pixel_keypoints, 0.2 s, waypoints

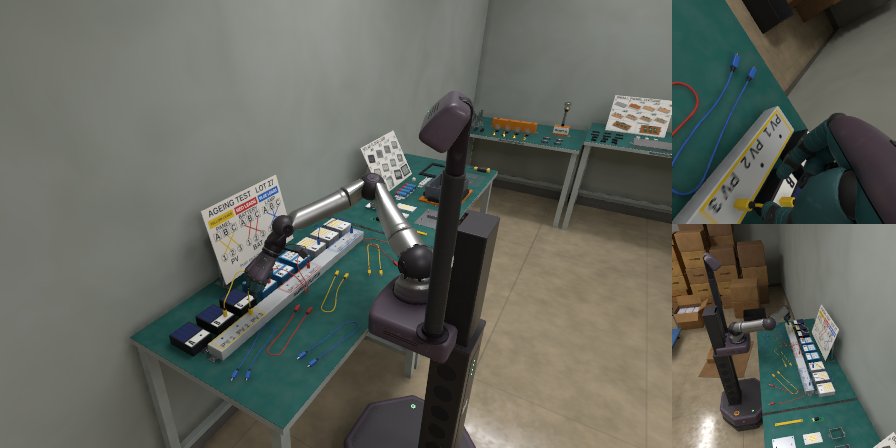R -259 226 1458, -26 76 60, -42 47 -78, 12, tips 15 28 124, 15 66 125, 7 43 74, -10 40 66, -22 39 59. Base. Camera 1040, 0 -88 -47

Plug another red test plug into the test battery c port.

R427555506429589508426601502t501499500i499500500m500500499r500500499l500500500 B500500500
